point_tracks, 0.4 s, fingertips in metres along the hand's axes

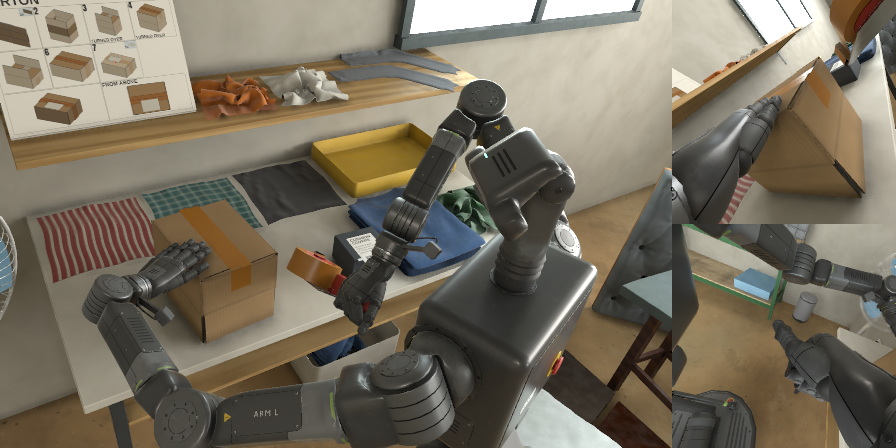R 62 203 1074, 6 94 32, -86 22 -47, 0, tips 66 95 80, 22 41 72, 5 37 68, -12 37 69, -29 51 82. L -326 144 1211, 12 46 88, -42 82 -38, 29, tips 51 -106 74, 27 -145 95, 4 -154 102, -18 -148 94, -40 -124 84. Base. Camera 1805, 10 -80 -60
0: (364.8, 271.7, 1.035)
1: (371.9, 327.9, 1.078)
2: (363.2, 331.2, 1.069)
3 thumb: (0.066, 0.095, 0.080)
4 index: (0.022, 0.041, 0.072)
5 middle: (0.005, 0.037, 0.068)
6 ring: (-0.012, 0.037, 0.069)
7 little: (-0.029, 0.051, 0.082)
10: (161.2, 268.3, 1.105)
11: (176.9, 300.3, 1.201)
12: (188.8, 280.6, 1.220)
13 thumb: (0.051, -0.106, 0.074)
14 index: (0.027, -0.145, 0.095)
15 middle: (0.004, -0.154, 0.102)
16 ring: (-0.018, -0.148, 0.094)
17 little: (-0.040, -0.124, 0.084)
base: (0.000, 0.000, 0.000)

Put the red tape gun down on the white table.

0: (362.9, 292.0, 1.085)
1: (376.1, 333.8, 1.154)
2: (367.9, 338.5, 1.147)
3 thumb: (0.065, 0.096, 0.080)
4 index: (0.022, 0.041, 0.069)
5 middle: (0.005, 0.041, 0.063)
6 ring: (-0.011, 0.039, 0.064)
7 little: (-0.029, 0.050, 0.080)
10: (161.9, 269.4, 1.109)
11: (176.8, 301.8, 1.204)
12: (189.0, 282.1, 1.223)
13 thumb: (0.051, -0.104, 0.075)
15 middle: (0.004, -0.151, 0.105)
17 little: (-0.040, -0.125, 0.084)
